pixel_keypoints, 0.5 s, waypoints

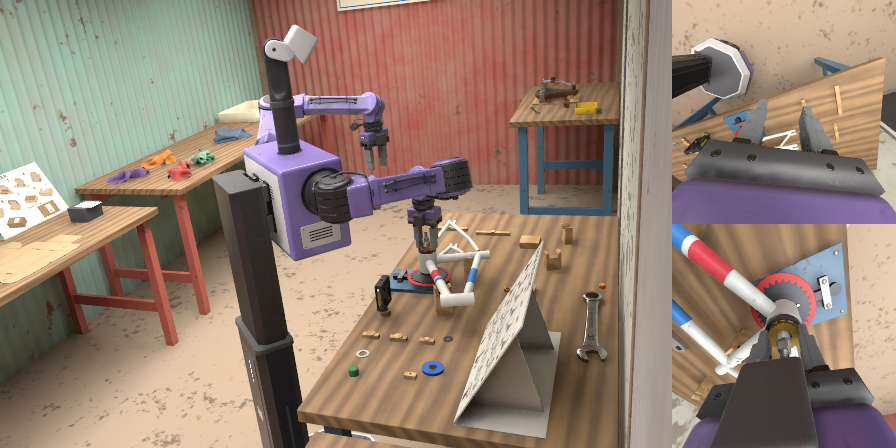R 283 63 1978, 13 93 36, -83 -10 55, 40. L 145 -209 2234, 13 93 35, 79 -31 52, 46. Base. Camera 933, -13 -93 -35

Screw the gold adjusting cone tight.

R586475499596531499584527500 L536360500 B500500500
